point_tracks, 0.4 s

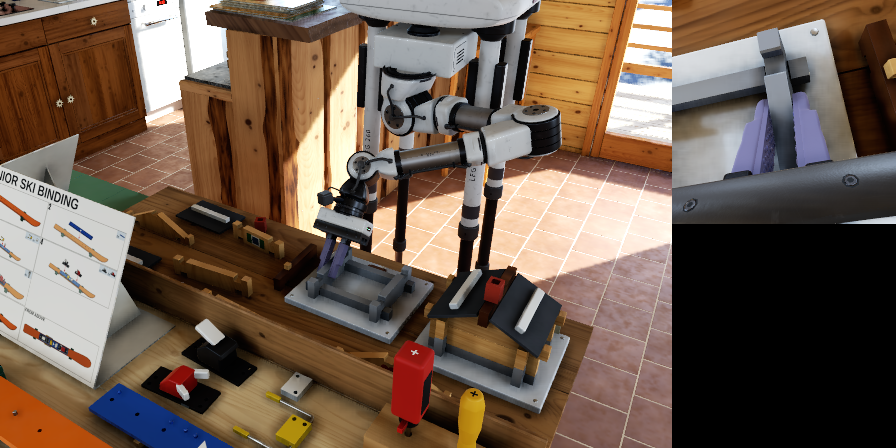R -17 95 1232, -34 94 -8, -85 -27 45, 15. Base. Camera 750, 0 -86 -52
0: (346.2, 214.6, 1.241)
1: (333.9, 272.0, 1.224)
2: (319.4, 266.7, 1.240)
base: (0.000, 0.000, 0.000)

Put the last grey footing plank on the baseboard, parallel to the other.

0: (346.2, 215.0, 1.242)
1: (336.5, 273.3, 1.222)
2: (317.0, 266.3, 1.244)
